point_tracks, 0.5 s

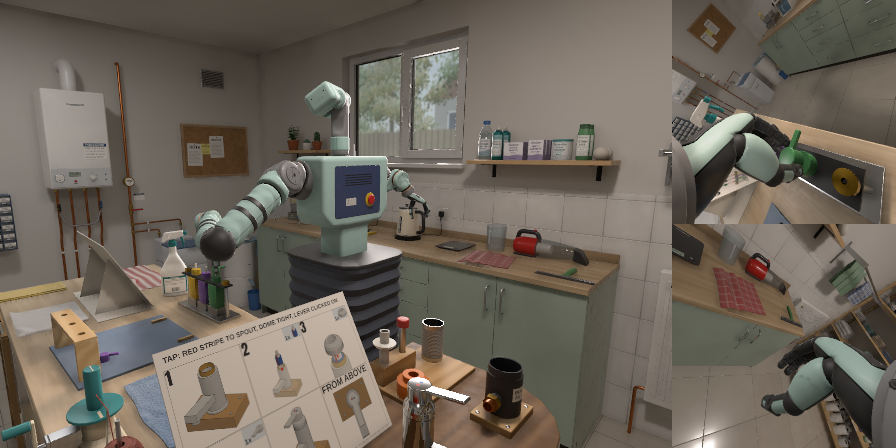R 381 -34 1838, 1 99 17, 100 -1 -1, 40, tips 12 13 104, 18 66 105, 3 66 105. L -426 158 1413, 1 99 15, 28 14 -95, 20, tips 13 -21 105, 18 -53 106, 3 -54 105. Base. Camera 571, -1 -99 -17
0: (418.0, 189.7, 1.818)
1: (410.8, 215.7, 1.838)
2: (423.9, 215.5, 1.838)
3: (0.012, 0.013, 0.104)
4: (0.018, 0.066, 0.105)
5: (0.003, 0.066, 0.105)
10: (213.5, 234.2, 1.395)
11: (215.2, 268.9, 1.394)
12: (215.4, 266.1, 1.432)
13: (0.013, -0.021, 0.105)
14: (0.018, -0.053, 0.106)
15: (0.003, -0.054, 0.105)
base: (0.000, 0.000, 0.000)

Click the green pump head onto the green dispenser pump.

0: (418.2, 189.8, 1.818)
1: (411.0, 215.8, 1.839)
2: (424.1, 215.7, 1.838)
10: (213.7, 233.3, 1.396)
11: (215.4, 268.5, 1.387)
12: (215.6, 264.7, 1.439)
13: (0.013, -0.012, 0.105)
14: (0.019, -0.065, 0.106)
15: (0.003, -0.064, 0.105)
